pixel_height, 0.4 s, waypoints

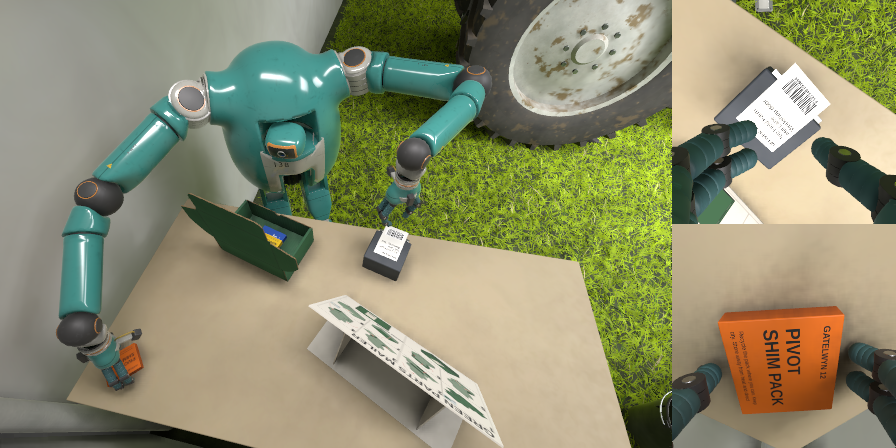R -584 879 143, -16 98 -13, 57 -2 -82, 93, tips 0 -55 146, 12 55 146, -12 54 147. L 169 696 496, 1 100 0, 95 -1 31, 39, tips 0 29 146, 12 -28 147, -12 -27 147. Base. Camera 898, 0 83 56, 100 0 0

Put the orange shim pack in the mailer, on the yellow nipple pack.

R119363019500500500486t500506500i500490500m500492500 L396216202500500500499t500500500i500500500m500500500
